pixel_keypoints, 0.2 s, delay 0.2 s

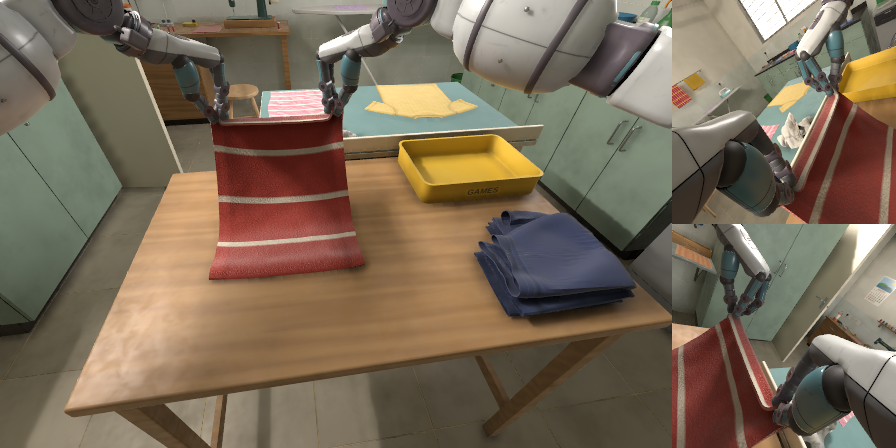R -6 -258 660, -15 67 73, -79 -52 31, 0, tips 21 47 154, 31 63 155, 4 59 153. L -243 -233 628, 10 63 77, -57 67 -47, 0, tips 18 -44 153, 30 -61 154, 7 -63 155. Base. Head -10 42. Camera 463, 0 -74 -67

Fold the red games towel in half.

R503227524499318522492313521t505539482i497474487m503490494 L357232525379327522387320522t507461483i498524487m500513492 B500500500 E500500
